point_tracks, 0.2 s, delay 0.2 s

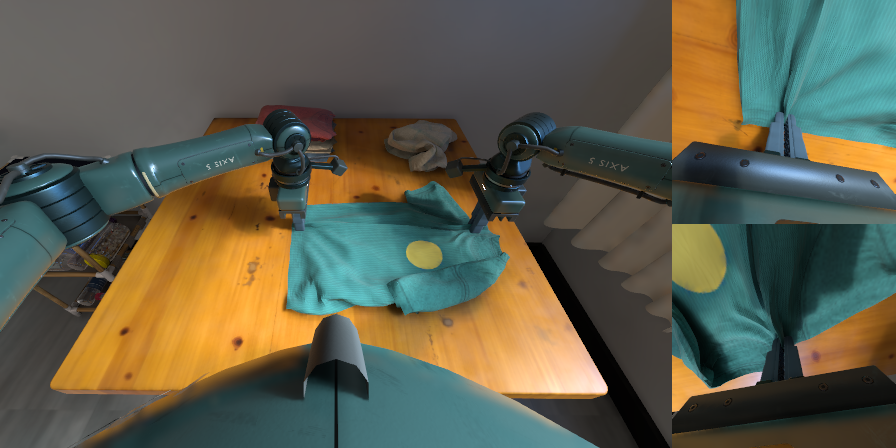R 294 3 589, -1 67 75, 1 -75 67, 4. L -77 -2 593, 0 67 75, 0 75 -67, 4. Base. Head 0 48. Camera 1205, 0 -67 -74
0: (499.7, 180.3, 0.499)
1: (476.1, 228.9, 0.581)
2: (472.5, 220.5, 0.597)
10: (292.2, 177.7, 0.503)
11: (298.2, 226.3, 0.585)
12: (299.2, 218.1, 0.601)
base: (0.000, 0.000, 0.000)
head: (0.000, 0.837)

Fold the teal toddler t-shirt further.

0: (514.9, 152.2, 0.450)
1: (484.3, 205.3, 0.540)
2: (480.7, 196.1, 0.554)
10: (283.5, 149.4, 0.454)
11: (292.1, 203.0, 0.543)
12: (293.3, 194.0, 0.558)
